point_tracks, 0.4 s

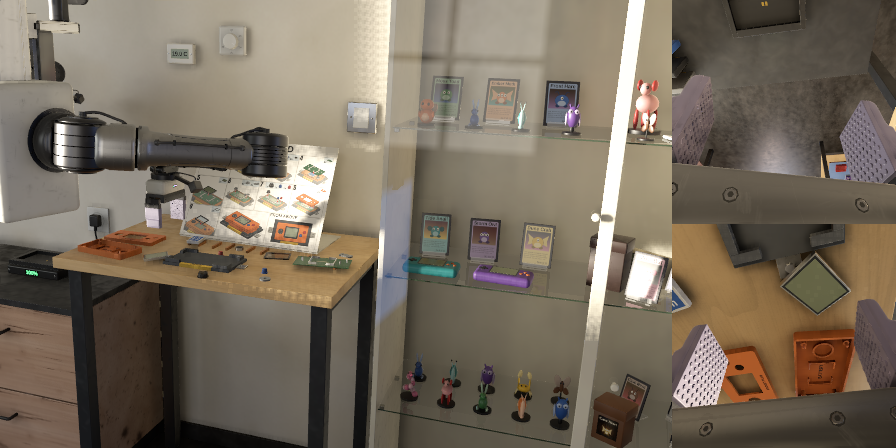R -428 -14 1725, -3 97 24, -34 22 -92, 94. L -842 -277 2051, -3 97 25, 81 17 -56, 94. Base. Camera 527, 3 -97 -25
0: (164.1, 170.4, 1.696)
1: (177.9, 212.8, 1.777)
2: (152.3, 222.3, 1.673)
10: (52.0, 90.0, 2.021)
11: (66.0, 132.5, 2.019)
12: (43.8, 128.9, 2.083)
base: (0.000, 0.000, 0.000)

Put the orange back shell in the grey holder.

0: (123.7, 176.2, 1.717)
1: (140.6, 217.9, 1.797)
2: (110.1, 227.3, 1.696)
10: (51.8, 89.9, 2.021)
11: (65.9, 132.3, 2.019)
12: (43.7, 128.8, 2.083)
